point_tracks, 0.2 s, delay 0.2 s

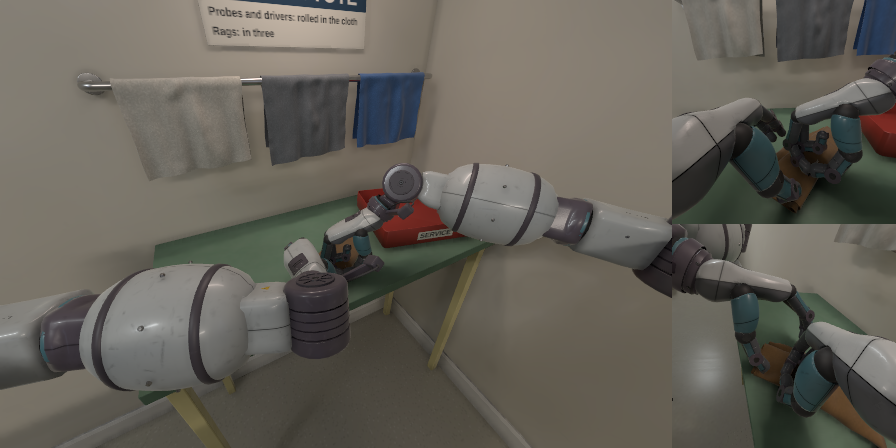R 16 123 590, -5 96 27, -98 -9 15, 0, tips 24 49 134, 28 65 136, 9 55 80. L -33 105 568, 23 36 90, 66 62 -42, 85, tips 21 -5 153, 30 -110 154, 6 -111 154. Base. Head -17 33. Camera 437, 0 -84 -54
0: (345.1, 226.4, 0.557)
1: (346.1, 275.5, 0.589)
2: (337.8, 274.4, 0.591)
3: (0.024, 0.049, 0.134)
4: (0.028, 0.065, 0.136)
5: (0.009, 0.055, 0.080)
10: (302.2, 256.2, 0.460)
11: (336.0, 285.9, 0.546)
12: (306.6, 253.4, 0.590)
13: (0.021, -0.005, 0.153)
14: (0.030, -0.110, 0.154)
15: (0.006, -0.111, 0.154)
base: (0.000, 0.000, 0.000)
head: (-0.297, 0.576)

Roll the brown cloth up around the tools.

0: (345.4, 224.4, 0.565)
1: (346.4, 272.9, 0.597)
2: (338.2, 271.9, 0.600)
3: (0.026, 0.060, 0.128)
4: (0.030, 0.054, 0.129)
10: (302.2, 256.2, 0.460)
11: (336.0, 285.9, 0.546)
12: (306.6, 253.3, 0.590)
13: (0.020, -0.004, 0.153)
14: (0.030, -0.111, 0.154)
